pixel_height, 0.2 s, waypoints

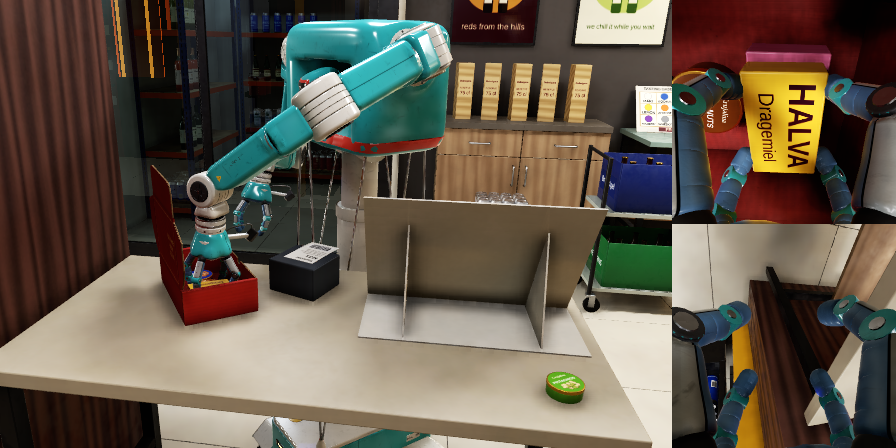R -224 486 1435, -17 96 -23, -67 -29 -69, 64, tips 0 -39 123, 39 0 123, 0 39 123, -39 0 123. L -254 489 1068, -6 100 3, 95 7 -31, 69, tips 0 41 123, 41 0 123, 0 -41 123, -41 0 123. Base. Camera 535, 0 31 95, 100 -1 0

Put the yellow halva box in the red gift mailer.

R250228049500500500499t500501500i500500500m500500500 L210287043500500500498t500501500i501500500m500499500r499500500 B500500500
